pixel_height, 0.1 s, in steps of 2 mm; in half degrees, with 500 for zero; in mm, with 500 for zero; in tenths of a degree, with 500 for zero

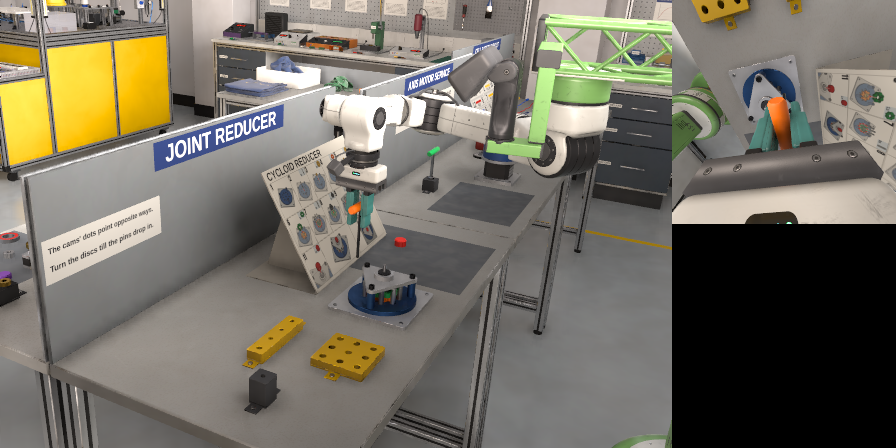R 71 518 1356, 0 100 0, -87 0 49, 21. Base. Camera 1570, 2 36 93, 100 -4 0

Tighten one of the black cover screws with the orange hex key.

R366214523500472499479 B500500500
